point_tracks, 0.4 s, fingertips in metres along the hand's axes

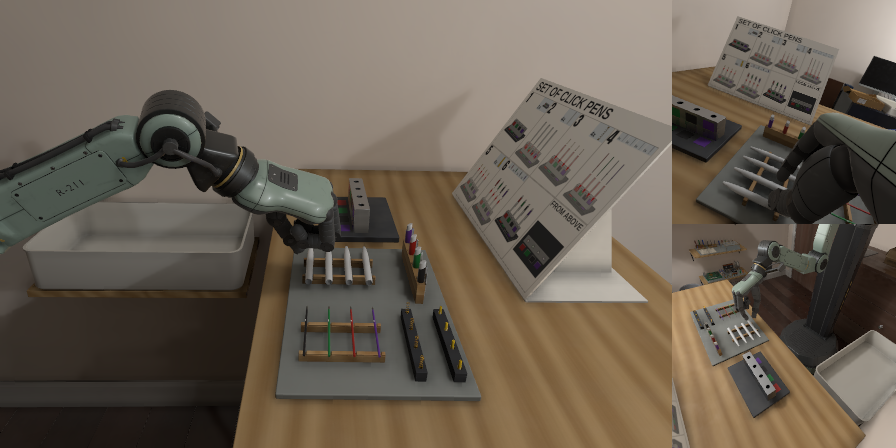R -40 27 704, 10 70 71, 99 -11 -3, 4, tips 19 40 149, 21 73 150, 8 53 90, -14 49 80. Camera 1225, 3 -90 -43
0: (295.8, 179.5, 0.618)
1: (300.3, 241.9, 0.704)
2: (316.2, 240.2, 0.703)
3 thumb: (0.019, 0.040, 0.149)
4 index: (0.021, 0.073, 0.150)
5 middle: (0.008, 0.053, 0.090)
6 ring: (-0.014, 0.049, 0.080)

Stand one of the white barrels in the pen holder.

0: (295.8, 183.5, 0.623)
1: (300.3, 244.7, 0.709)
2: (316.3, 243.0, 0.708)
5 middle: (0.008, 0.052, 0.090)
